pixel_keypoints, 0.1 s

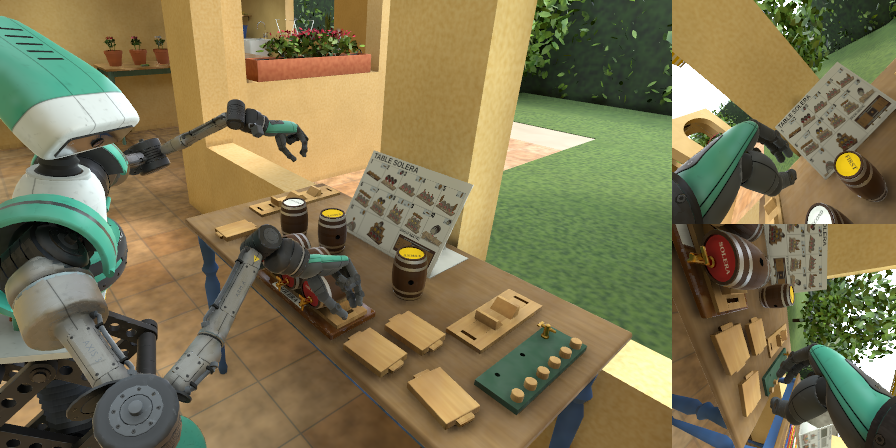R 25 163 857, 56 83 2, 56 -39 73, 28, tips 15 25 124, 24 68 125, 6 68 126, -10 40 66, -21 39 60. L -115 -209 1306, 32 69 64, -84 53 -15, 16, tips 16 -31 125, 23 -62 125, 6 -62 125, -10 -40 66, -21 -39 60. Base. Camera 712, 2 -90 -44

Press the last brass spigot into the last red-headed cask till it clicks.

R487530464506622491524598486t500500500r500500500l500501500 L445345500t500500500m500500500r500500500l500500500 B500500500
